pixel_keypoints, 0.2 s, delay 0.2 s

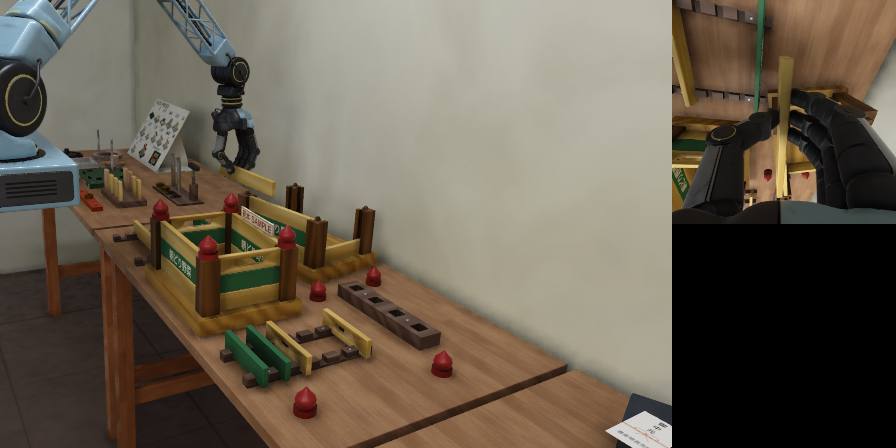R -299 -172 1840, -1 93 36, 76 -23 61, 7, tips 0 -16 175, 30 14 178, 0 14 178, -30 14 178. Base. Camera 648, 7 -95 -30

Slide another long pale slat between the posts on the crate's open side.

R433352508431413509437410506t500523489i500488495m500487495r500488495
